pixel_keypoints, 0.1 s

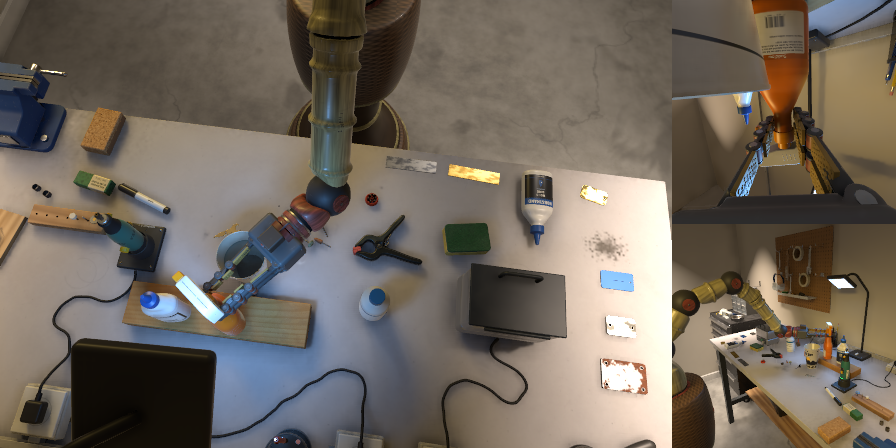R -212 135 798, -71 69 -15, 70 67 -26, 30. Camera 988, 0 -33 -94

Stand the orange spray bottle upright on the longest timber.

R429544506368595508391635503
